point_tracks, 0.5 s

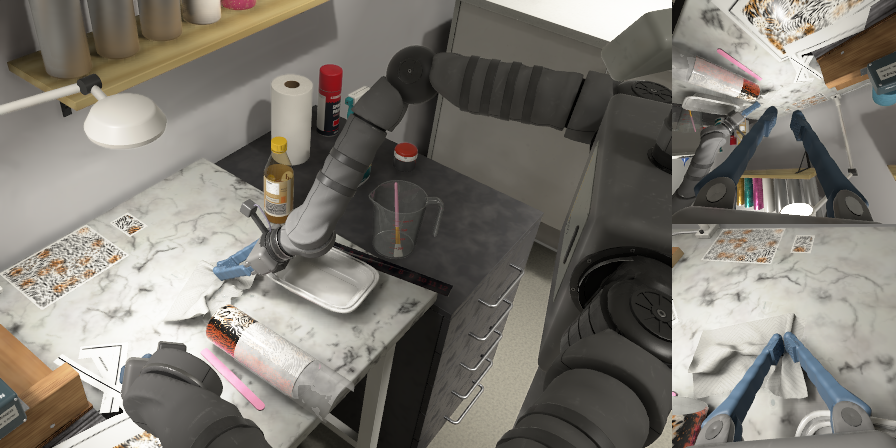R -232 95 1365, -75 33 58, 30 -61 73, 1. L -240 199 914, -30 9 95, -95 -15 -29, 22. Camera 1047, 6 -76 -65
0: (261.9, 251.5, 1.296)
1: (219.9, 272.7, 1.358)
2: (224.3, 265.9, 1.373)
10: (165.5, 378.8, 0.800)
11: (144.7, 366.1, 0.908)
12: (176.0, 368.7, 0.920)

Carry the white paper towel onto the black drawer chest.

0: (261.4, 250.2, 1.293)
1: (219.5, 271.2, 1.355)
2: (223.6, 264.8, 1.370)
